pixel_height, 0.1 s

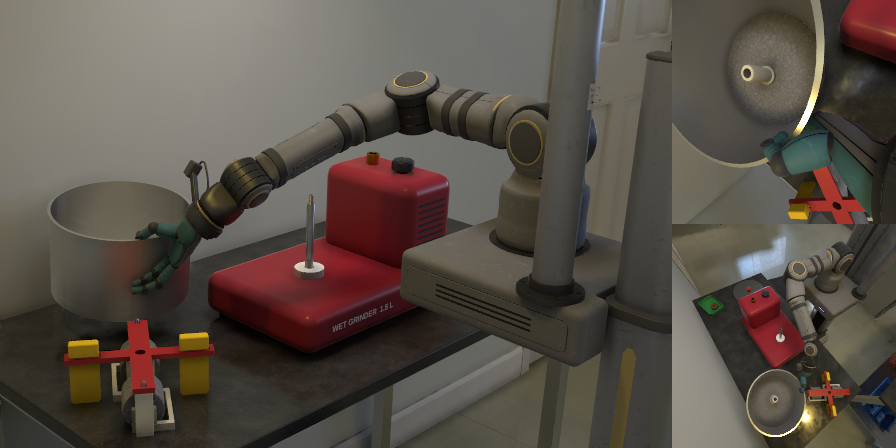R -297 568 1433, -92 15 -35, 2 93 36, 42, tips 33 38 71, 8 90 101, 1 96 104. Base. Camera 731, 1 33 94, 100 -4 0

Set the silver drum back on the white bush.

R144227212509496502497t493498498i510497502m503494501 B500500500
